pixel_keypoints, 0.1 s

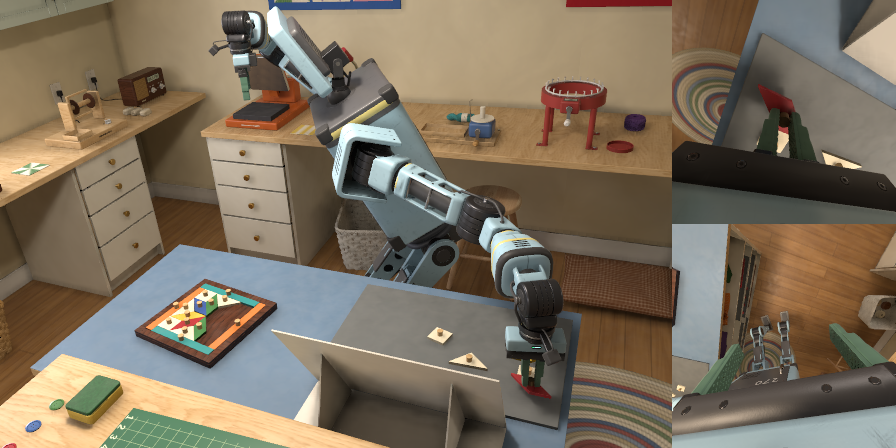R -282 -422 1904, 8 87 48, -11 -47 87, 110. L 407 324 1254, 8 87 48, -98 -1 18, 13. Base. Camera 971, -8 -87 -48

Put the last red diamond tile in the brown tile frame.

R405243500 L681643502672711502683713502 B500500500
